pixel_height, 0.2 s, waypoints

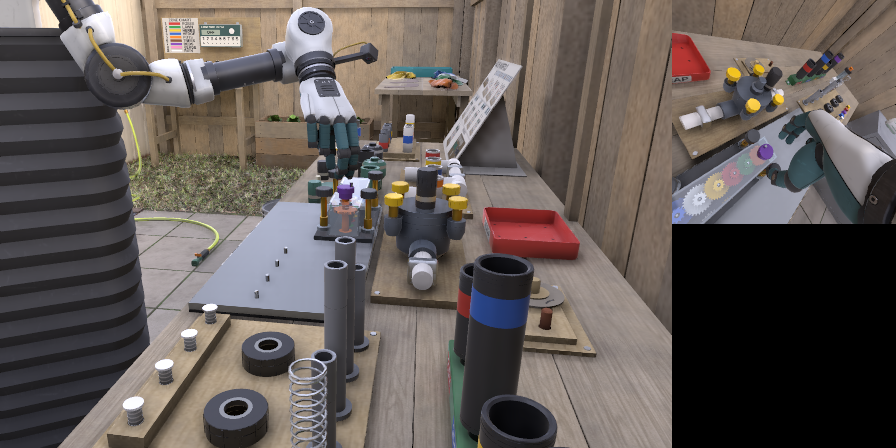R 3 194 835, 0 100 0, 33 0 -95, 47, tips 15 15 124, 23 78 125, 6 78 125, -10 40 66, -22 39 59. Base. Camera 326, 0 33 94, 100 0 0

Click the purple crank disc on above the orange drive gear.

R307152153499490500499t500500500m500500500r500500500l501500500 B500500500
